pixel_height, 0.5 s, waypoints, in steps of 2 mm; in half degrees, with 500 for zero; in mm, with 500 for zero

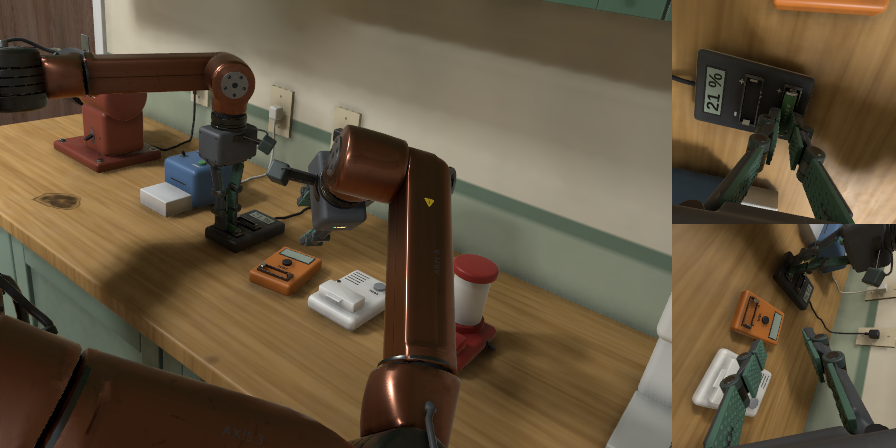R 4 402 836, -21 64 74, -17 -77 62, 49. L -154 517 1044, 1 100 0, -63 1 -78, 13. Camera 1468, 5 44 90, 99 -11 0

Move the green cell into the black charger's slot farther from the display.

R308218533 L225214478500500501515
